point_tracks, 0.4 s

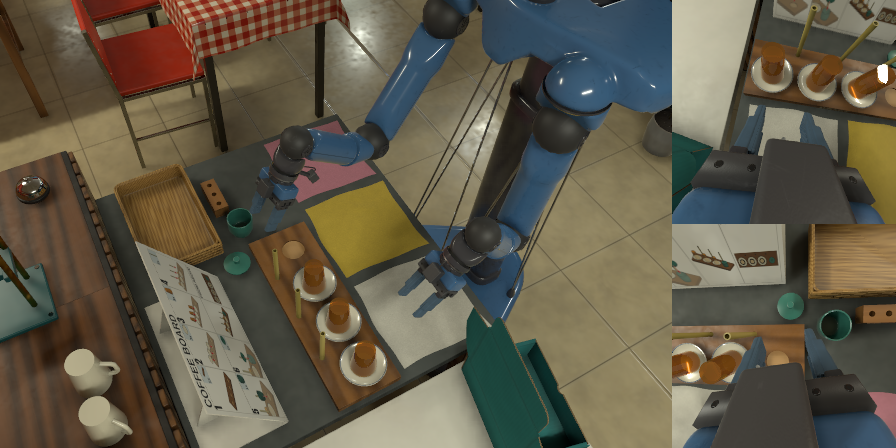R -177 -16 1456, -40 75 53, -61 -65 46, 57. L 172 174 1341, -61 68 40, -47 -72 51, 51. Base. Camera 2130, 3 -59 -81
0: (279.6, 177.7, 1.392)
1: (271.3, 226.9, 1.438)
2: (253.8, 206.5, 1.474)
10: (448.3, 265.7, 1.293)
11: (403.1, 288.5, 1.359)
12: (420.1, 313.3, 1.322)
base: (0.000, 0.000, 0.000)

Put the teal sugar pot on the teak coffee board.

0: (261.8, 172.3, 1.443)
1: (258.4, 221.9, 1.493)
2: (240.8, 194.3, 1.544)
10: (448.5, 265.8, 1.293)
11: (403.3, 288.5, 1.358)
12: (420.3, 313.4, 1.322)
